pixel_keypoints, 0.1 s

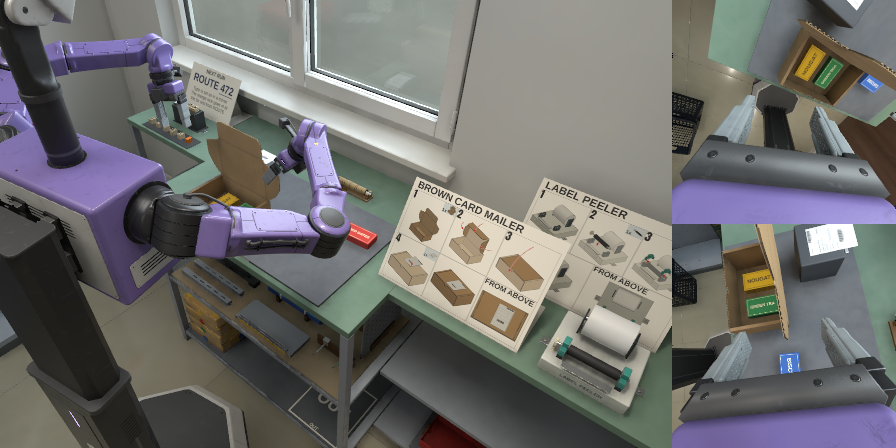R -164 -154 1435, -49 34 80, 63 -49 60, 94. L -484 -305 1484, 10 86 49, 92 11 -38, 74. Base. Camera 1830, 1 -76 -65

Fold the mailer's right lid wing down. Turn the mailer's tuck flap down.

R461392500429433500457408500 L333288528364338522336353506 B500500500
